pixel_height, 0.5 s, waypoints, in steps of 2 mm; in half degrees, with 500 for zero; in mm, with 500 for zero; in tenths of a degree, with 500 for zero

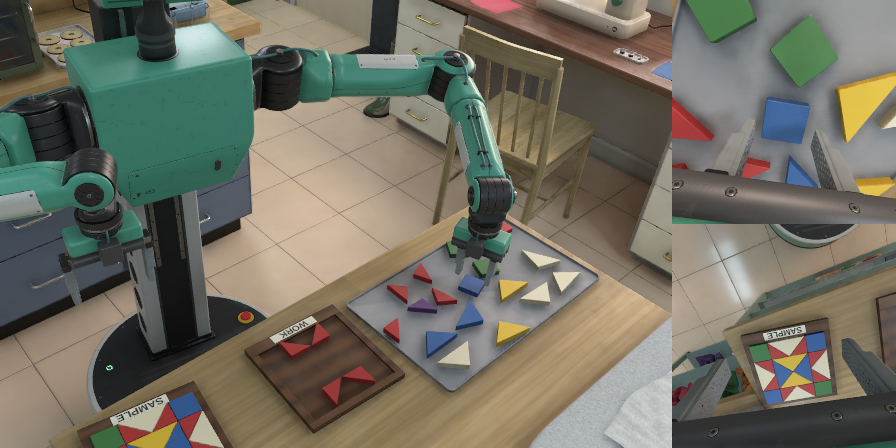R -334 811 856, 0 100 0, 86 0 50, 110. L 334 1025 1143, -1 100 0, 86 1 -51, 56. Base. Camera 1853, 2 62 79, 100 -4 0

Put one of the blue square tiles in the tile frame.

R113283521 L471280402500500500500
